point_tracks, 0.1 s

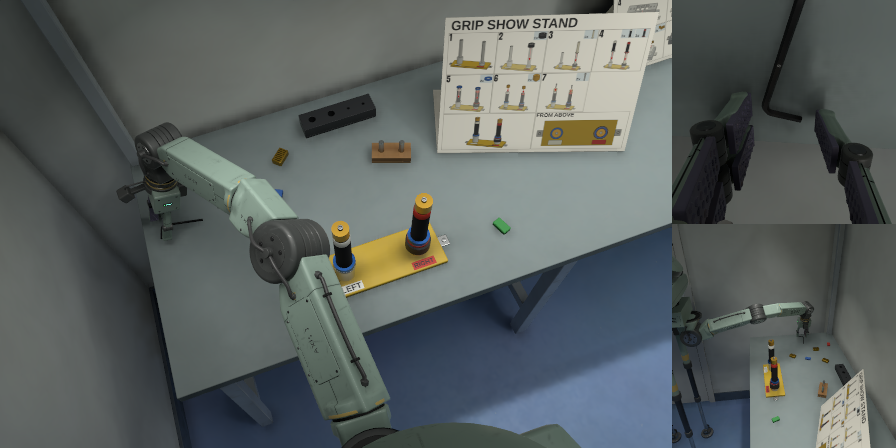R -377 -2 1233, -22 58 78, 42 78 -46, 46. Base. Camera 1893, -6 -47 -88
0: (161.0, 187.6, 1.139)
1: (158.2, 210.6, 1.249)
2: (166.6, 234.3, 1.218)
base: (0.000, 0.000, 0.000)

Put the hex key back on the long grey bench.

0: (155.3, 180.2, 1.113)
1: (153.7, 204.0, 1.224)
2: (162.2, 228.1, 1.193)
